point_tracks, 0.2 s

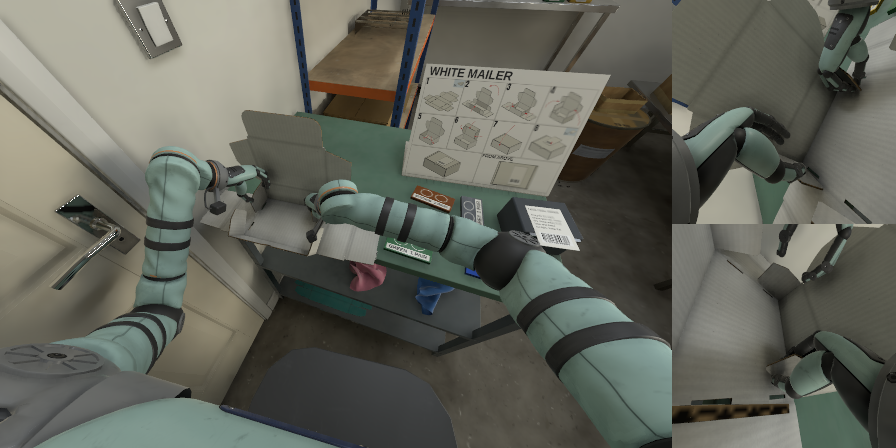R -50 -20 621, 7 46 89, -60 -69 40, 0, tips 11 33 102, 17 42 104, 3 44 104. L -203 -83 584, 9 42 90, -62 74 -28, 39, tips 13 -14 104, 18 -65 105, 3 -65 106. Base. Camera 502, -3 -59 -81
0: (310.0, 190.5, 0.515)
1: (319.2, 218.3, 0.617)
2: (315.1, 213.4, 0.625)
3: (0.011, 0.033, 0.102)
4: (0.017, 0.042, 0.104)
5: (0.003, 0.044, 0.104)
10: (234.5, 160.5, 0.475)
11: (249.0, 199.3, 0.575)
12: (265.2, 183.5, 0.592)
13: (0.013, -0.014, 0.104)
14: (0.018, -0.065, 0.105)
15: (0.003, -0.065, 0.106)
base: (0.000, 0.000, 0.000)

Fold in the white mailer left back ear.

0: (311.0, 193.0, 0.525)
1: (320.0, 220.1, 0.627)
2: (316.0, 215.2, 0.635)
3: (0.015, 0.046, 0.098)
4: (0.017, 0.032, 0.100)
5: (0.004, 0.041, 0.103)
10: (232.0, 158.6, 0.480)
11: (245.0, 196.7, 0.581)
12: (264.3, 183.9, 0.594)
14: (0.018, -0.065, 0.106)
15: (0.003, -0.066, 0.106)
